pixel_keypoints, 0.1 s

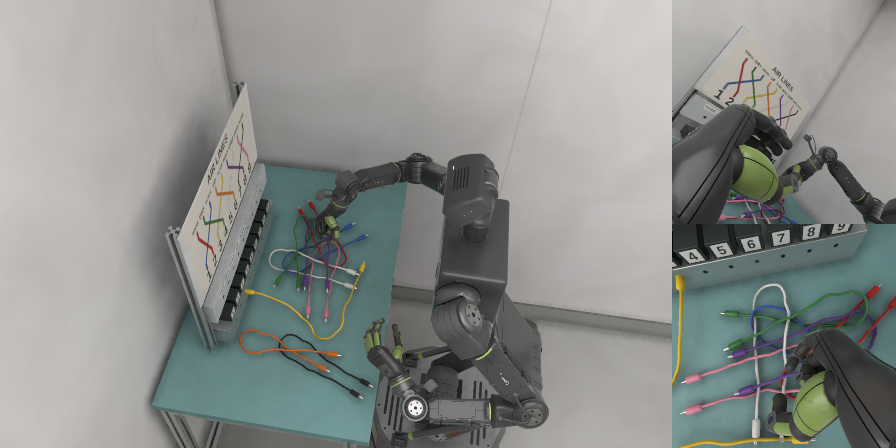R -27 62 2057, 7 99 15, -65 -6 75, 17, tips 17 25 107, 17 69 108, 7 44 74, -10 41 66, -22 39 60. L 139 276 1714, 11 -81 58, 87 36 34, 29, tips 15 -25 125, 21 -69 125, 4 -69 125, -12 -69 122, -27 -71 109. Base. Camera 1746, -2 -64 -77

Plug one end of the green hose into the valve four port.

R476479496487534498476533498t500499500i500501500m500500499r500500499l500500500 L547713500559656501542645499t500500500i500500501m500500500l500500500 B500500500
